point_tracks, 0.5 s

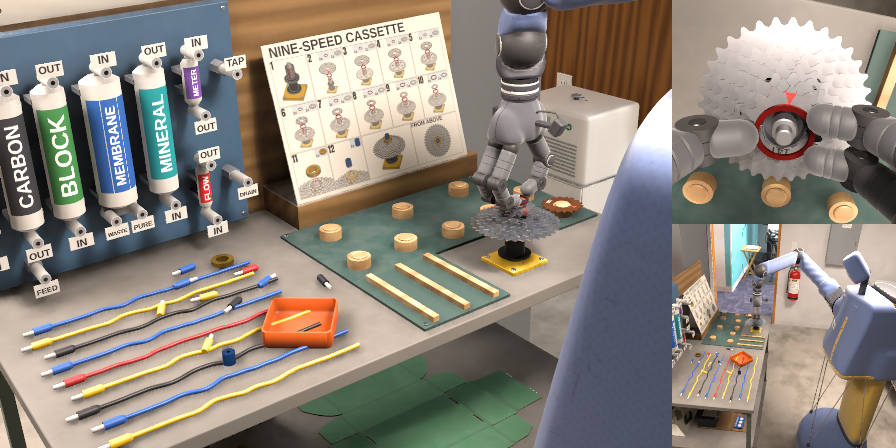R 301 -40 1481, 5 91 41, -76 30 -58, 30, tips 0 -28 158, 15 24 160, -15 24 160. Camera 1521, -5 -91 -41
0: (517.4, 130.3, 1.433)
1: (524.8, 194.7, 1.496)
2: (505.6, 203.2, 1.467)
3: (0.000, -0.028, 0.158)
4: (0.015, 0.024, 0.160)
5: (-0.015, 0.024, 0.160)

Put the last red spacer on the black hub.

0: (517.5, 133.3, 1.434)
1: (522.1, 198.8, 1.493)
2: (508.6, 204.8, 1.473)
3: (0.000, -0.026, 0.157)
4: (0.015, 0.022, 0.159)
5: (-0.015, 0.021, 0.159)
